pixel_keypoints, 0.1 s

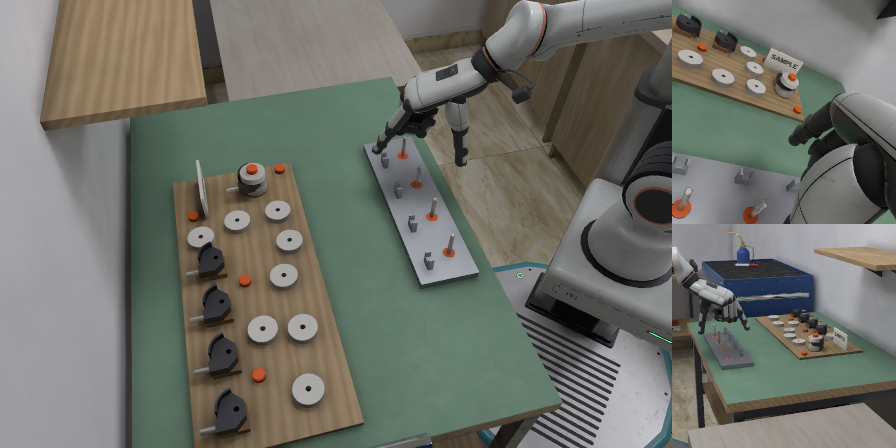R 161 -139 1060, -10 71 70, -99 -14 0, 99, tips 21 -15 175, 22 148 176, 9 61 105, -14 57 93, -30 55 84. Base. Camera 827, -1 -64 -77

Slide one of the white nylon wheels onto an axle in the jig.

R591309493606396494551384494t500509502i500490502m500500499r500500499l500500500 B500500500
